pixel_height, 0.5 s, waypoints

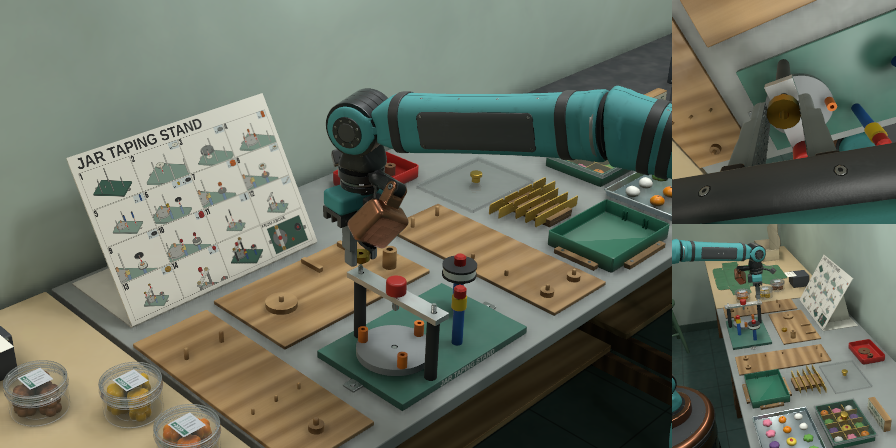R 38 843 1444, 0 100 0, 81 0 58, 28. Base. Camera 997, 0 48 88, 100 0 0

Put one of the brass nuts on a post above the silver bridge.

R360262138500500500472 B500500500
